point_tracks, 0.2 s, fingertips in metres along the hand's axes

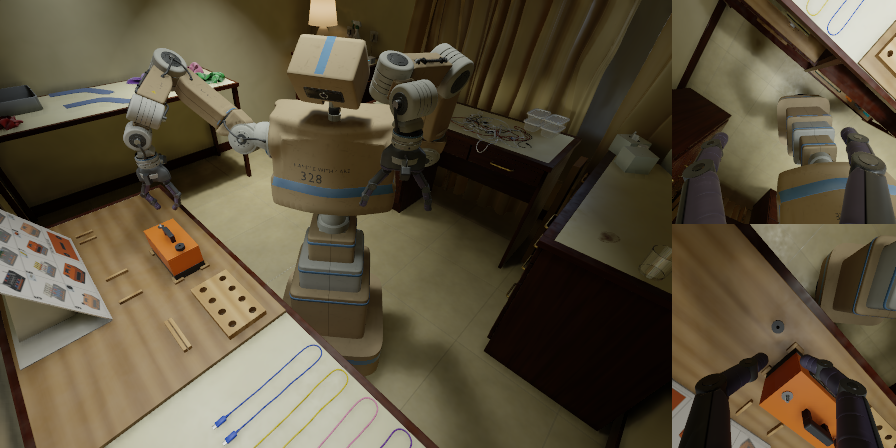R -539 -58 1039, -1 77 64, 100 3 -1, 36, tips 0 -26 146, 0 26 147. L 138 -47 758, -2 77 64, -100 -7 6, 126, tips 0 75 146, 0 -74 147. Base. Camera 1556, 2 -77 -64
0: (151.8, 171.7, 0.963)
1: (155.9, 204.4, 1.039)
2: (173.5, 205.0, 1.038)
3 thumb: (0.000, -0.026, 0.146)
4 index: (0.000, 0.026, 0.147)
10: (402.7, 155.6, 0.681)
11: (363.1, 200.3, 0.762)
12: (426.8, 204.6, 0.754)
13 thumb: (0.000, 0.075, 0.146)
14 index: (0.000, -0.074, 0.147)
base: (0.000, 0.000, 0.000)

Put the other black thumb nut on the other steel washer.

0: (155.5, 179.5, 0.998)
1: (158.1, 212.4, 1.067)
2: (176.7, 209.5, 1.081)
3 thumb: (0.000, -0.027, 0.147)
10: (402.8, 155.8, 0.681)
11: (363.2, 200.4, 0.761)
12: (426.9, 204.8, 0.753)
